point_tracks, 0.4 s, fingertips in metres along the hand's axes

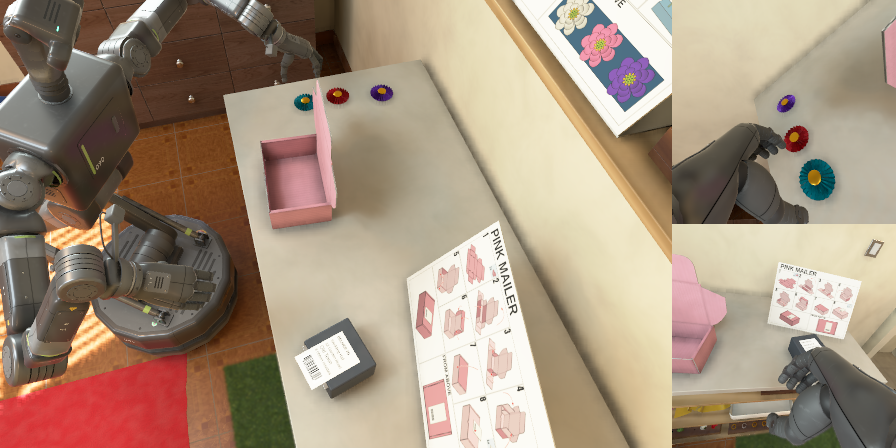R -278 104 938, 8 13 99, 98 15 -9, 41, tips 15 19 124, 21 75 125, 4 75 125, -13 75 122, -27 77 109. L -103 -434 1413, -1 53 85, -97 22 -14, 80, tips 15 1 124, 21 -95 125, 4 -95 125, -13 -95 122, -28 -96 107. Base. Camera 1878, 1 -53 -85
0: (165.5, 274.9, 0.819)
1: (176.6, 273.9, 0.940)
2: (206.7, 278.9, 0.935)
3 thumb: (0.015, 0.019, 0.124)
4 index: (0.021, 0.075, 0.125)
5 middle: (0.004, 0.075, 0.125)
6 ring: (-0.013, 0.075, 0.122)
7 little: (-0.027, 0.077, 0.109)
10: (297.4, 39.4, 1.311)
11: (283.0, 77.4, 1.406)
12: (316.5, 71.5, 1.420)
13 thumb: (0.015, 0.001, 0.124)
14 index: (0.021, -0.095, 0.125)
15 middle: (0.004, -0.095, 0.125)
16 ring: (-0.013, -0.095, 0.122)
17 little: (-0.028, -0.096, 0.107)
base: (0.000, 0.000, 0.000)

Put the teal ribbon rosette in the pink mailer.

0: (165.0, 276.7, 0.819)
1: (176.1, 275.2, 0.940)
2: (206.2, 280.3, 0.934)
5 middle: (0.004, 0.074, 0.126)
10: (296.8, 39.5, 1.309)
11: (282.4, 77.4, 1.403)
12: (315.9, 71.5, 1.418)
14 index: (0.021, -0.094, 0.125)
16 ring: (-0.012, -0.095, 0.122)
17 little: (-0.028, -0.096, 0.106)
base: (0.005, 0.010, -0.028)
